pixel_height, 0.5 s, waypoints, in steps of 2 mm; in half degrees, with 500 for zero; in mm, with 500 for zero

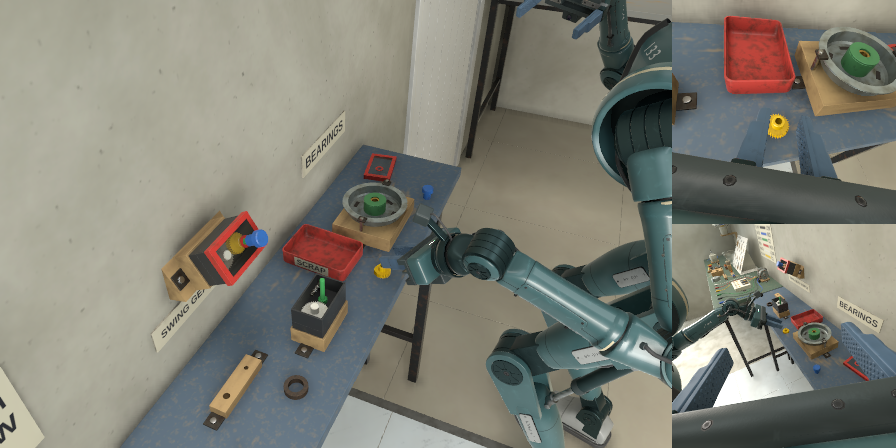R 401 384 1068, -71 25 -65, -69 -8 72, 110. L 99 677 729, -58 56 59, 71 -1 71, 27. Camera 1530, 0 64 77, 100 0 0

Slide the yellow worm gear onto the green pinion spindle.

R548019573 L384262414499498499500
